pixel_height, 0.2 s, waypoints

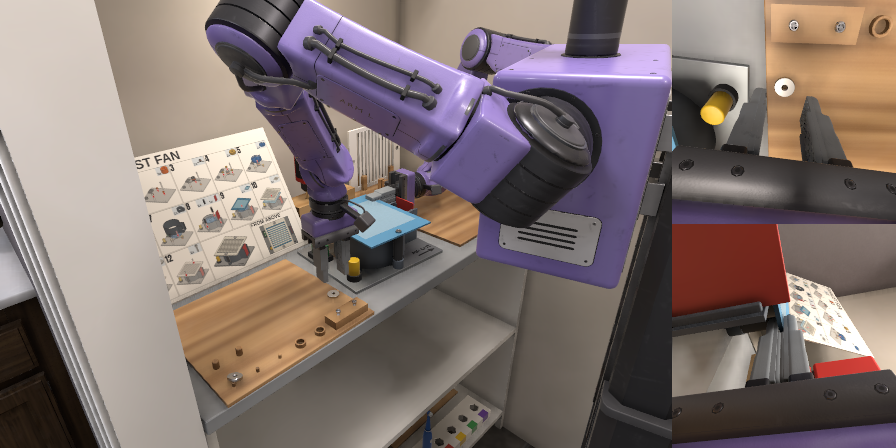R 68 432 1013, -81 0 -59, 0 -100 0, 3. L -29 454 732, 0 100 0, -84 0 -55, 35. Base. Camera 522, -2 44 90, 100 5 0

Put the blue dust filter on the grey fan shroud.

R372199089500500499497 L332269068 B500500500
